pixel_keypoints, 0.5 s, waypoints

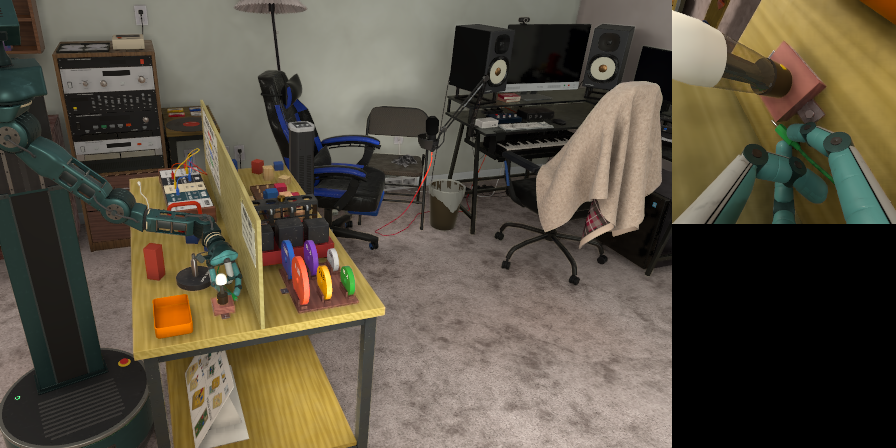R -313 207 1697, 33 94 -11, -45 26 85, 20, tips 0 29 103, 11 6 153, -11 7 153. Base. Camera 1792, 3 -89 -45

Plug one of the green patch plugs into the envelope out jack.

R382501477394556480393558473t500500500i486492492m514492492 B500500500
